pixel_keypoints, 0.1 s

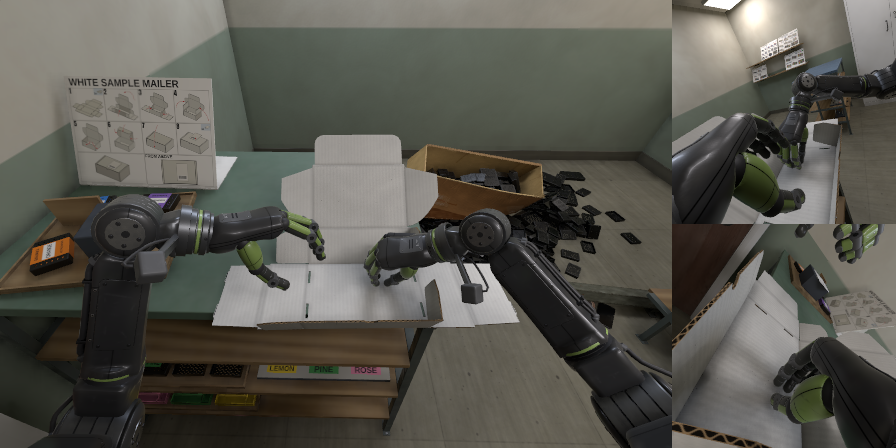R 96 115 603, -17 60 78, -97 -23 -3, 7, tips 15 36 125, 21 58 126, 4 58 125, -13 59 122, -28 60 109. L -55 65 449, 55 66 52, -74 67 -5, 54, tips 15 -12 125, 21 -81 125, 4 -82 125, -12 -82 122, -28 -84 109. Base. Head 1 42. Camera 1359, 0 -74 -67

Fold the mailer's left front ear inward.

R563546523553595518535588518t504490502i500500499m500500500l500500500 L373512469425623426460558442t500501500i500500500m500500500r500500500l500500500 B500500500
